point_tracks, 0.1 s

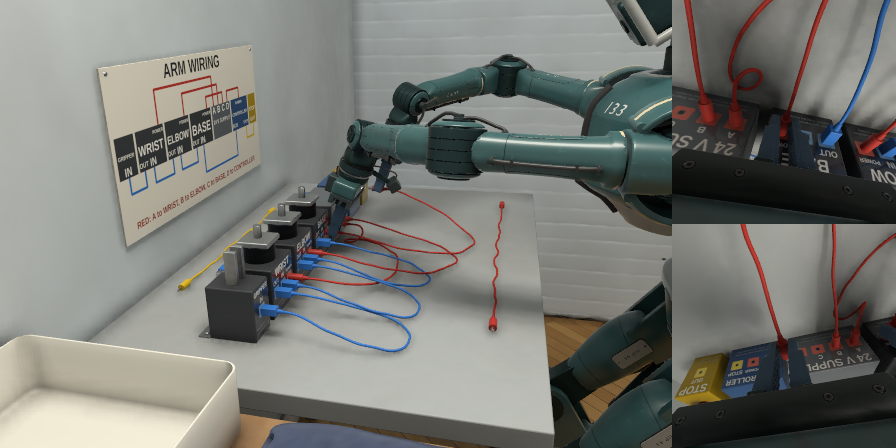R 100 -89 1375, -29 87 40, -27 33 -91, 11. L -3 10 1251, -30 86 41, -27 33 -90, 11. Base. Camera 483, -3 -94 -34
0: (395.8, 136.2, 1.327)
1: (379.7, 182.6, 1.389)
2: (376.9, 186.3, 1.361)
10: (351.5, 176.5, 1.202)
11: (331.7, 230.4, 1.237)
12: (335.8, 225.3, 1.265)
base: (0.000, 0.000, 0.000)

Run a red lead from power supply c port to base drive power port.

0: (396.0, 136.0, 1.326)
1: (379.3, 183.1, 1.384)
2: (377.5, 185.5, 1.366)
10: (352.4, 176.0, 1.201)
11: (332.9, 228.8, 1.241)
12: (335.6, 225.5, 1.260)
